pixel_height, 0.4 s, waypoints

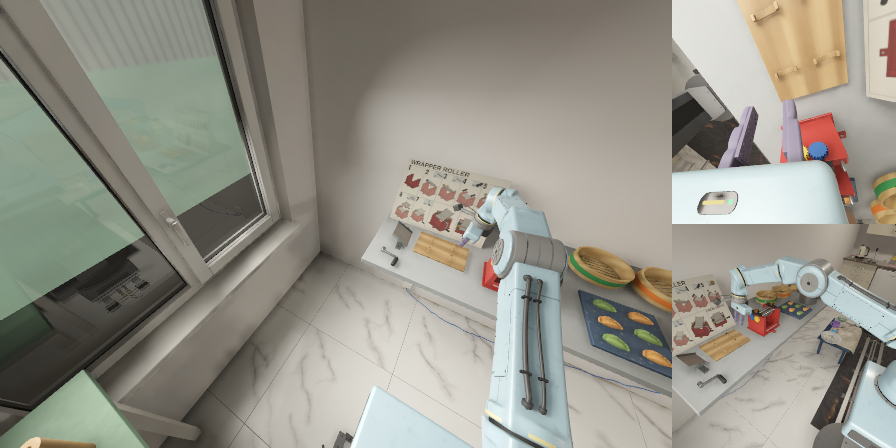R 487 611 588, -18 98 11, 65 3 76, 31. Base. Camera 749, 0 67 74, 100 0 0

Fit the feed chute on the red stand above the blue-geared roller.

R431234108514486513496 B500500500
